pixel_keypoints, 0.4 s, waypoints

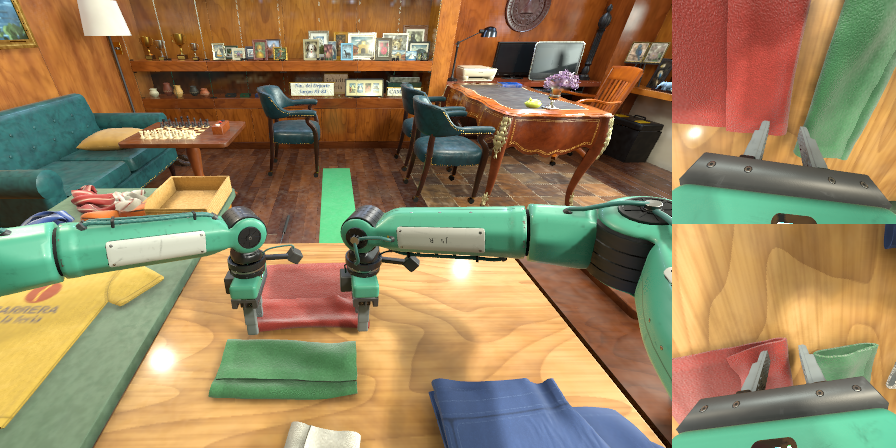R 54 195 653, 1 90 44, 4 44 -90, 43. L -168 200 644, 0 91 41, 4 41 -91, 42. Base. Head 0 32. Camera 1325, 0 -85 -53

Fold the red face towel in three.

R526562484523621482527651480 L411563487414655478421626482 B500500500
